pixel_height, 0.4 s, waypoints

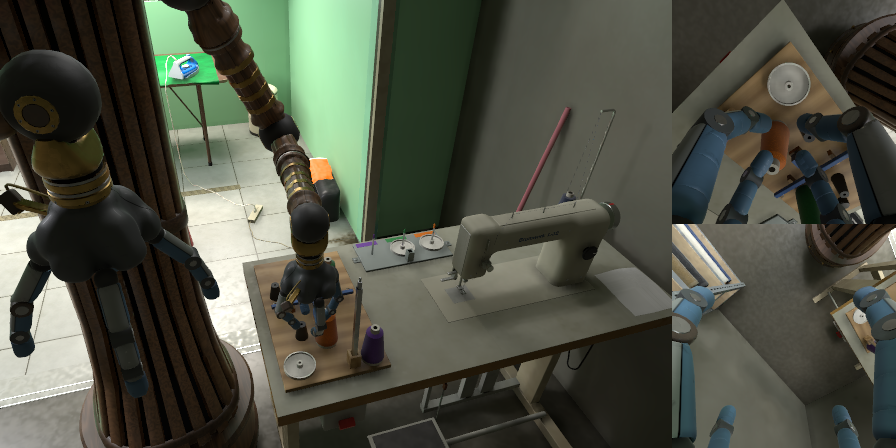R -253 458 418, 0 100 0, 90 0 45, 195, tips 0 -110 179, 109 0 179, 0 109 179, -109 0 179. L -37 863 786, 0 100 0, -93 0 -38, 48, tips 0 34 179, 33 0 179, 0 -33 179, -33 0 179. Base. Camera 1010, 2 60 80, 100 -3 0

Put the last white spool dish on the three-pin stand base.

R122313553500500500500 L298344094499504500501t500499500i500500500m500500500r500500500 B500500500
